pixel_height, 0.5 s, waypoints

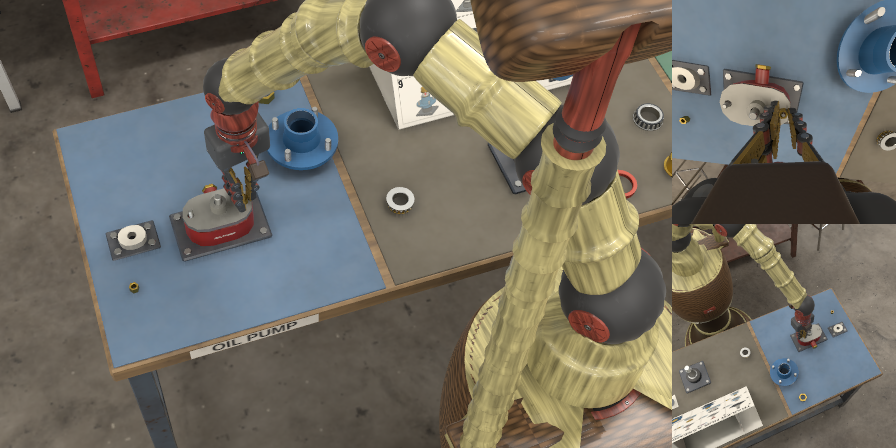R -144 1435 986, 0 100 1, 86 0 50, 13. Camera 1517, 1 84 54, 100 -1 0

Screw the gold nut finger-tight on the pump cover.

R243194083499499500515
